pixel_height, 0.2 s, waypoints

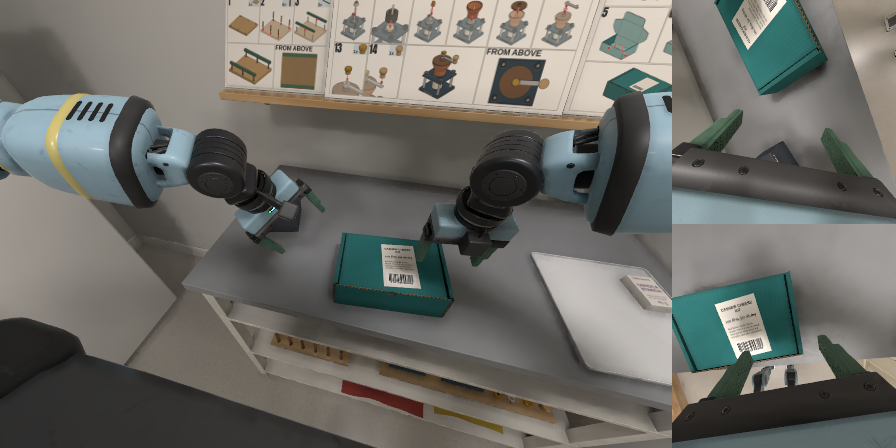R 211 355 283, 3 99 15, 99 -1 -11, 91. L -77 347 354, 40 87 30, -70 50 -52, 110. Base. Head 14 44. Camera 516, 0 69 72, 100 0 0

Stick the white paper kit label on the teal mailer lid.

R474254172500502500519 L298226170 B500500500 E499500
